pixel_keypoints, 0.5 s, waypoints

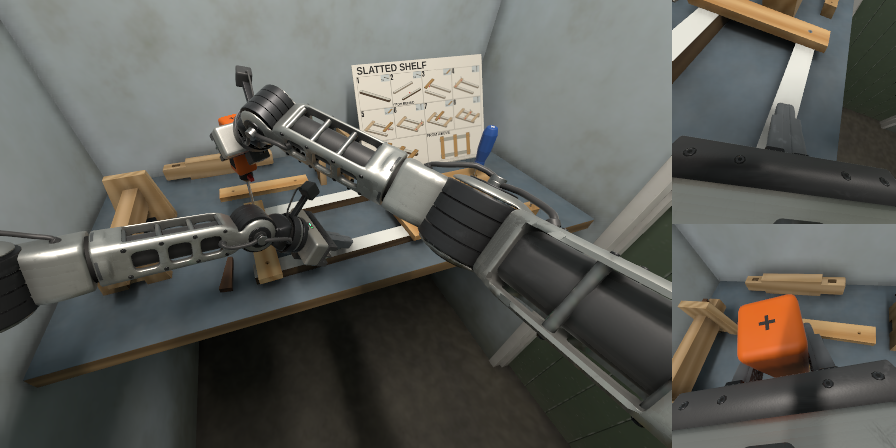R -199 -152 563, -52 -2 85, 77 -43 46, 42. L 19 37 583, 73 15 67, 48 59 -65, 0. Base. Camera 457, 0 -74 -67

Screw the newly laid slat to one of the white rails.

R417373526398399540407394507 L461516507510532507505523507 B500500500
